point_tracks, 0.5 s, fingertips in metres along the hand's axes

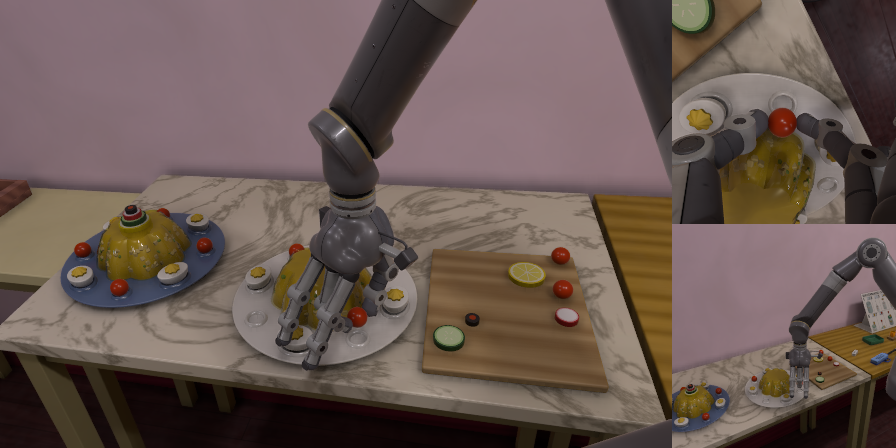R 30 130 779, 5 86 51, -75 36 -55, 26, tips 0 -28 176, 30 110 168, 0 22 177, -30 110 168. Base. Camera 592, -7 -84 -53
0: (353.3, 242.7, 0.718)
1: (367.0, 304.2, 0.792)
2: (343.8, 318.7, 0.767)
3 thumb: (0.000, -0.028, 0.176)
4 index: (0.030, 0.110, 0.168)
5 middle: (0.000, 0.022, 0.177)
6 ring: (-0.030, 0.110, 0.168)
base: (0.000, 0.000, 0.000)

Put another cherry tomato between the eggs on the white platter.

0: (354.5, 251.5, 0.725)
1: (364.0, 313.8, 0.795)
2: (348.4, 323.7, 0.778)
3 thumb: (0.000, -0.026, 0.176)
5 middle: (0.000, 0.018, 0.176)
6 ring: (-0.030, 0.111, 0.167)
